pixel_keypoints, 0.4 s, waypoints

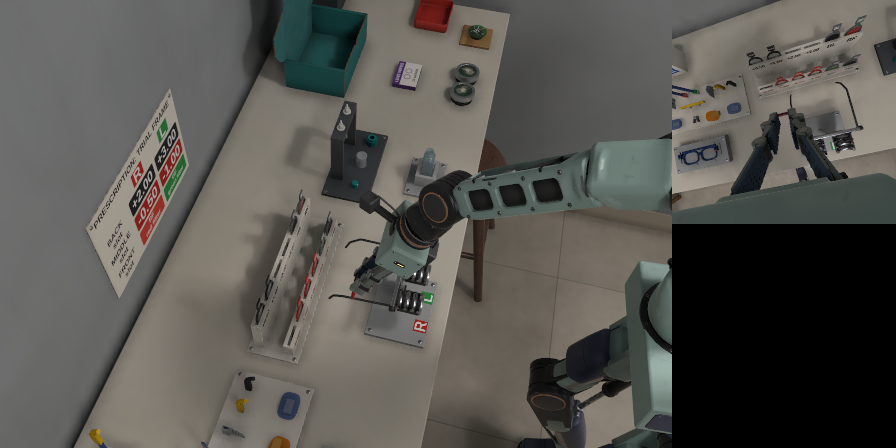R 46 93 1221, -40 45 79, 27 -77 58, 17. Camera 1247, 0 -59 -80

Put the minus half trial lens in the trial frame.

R615529516576585517581563514
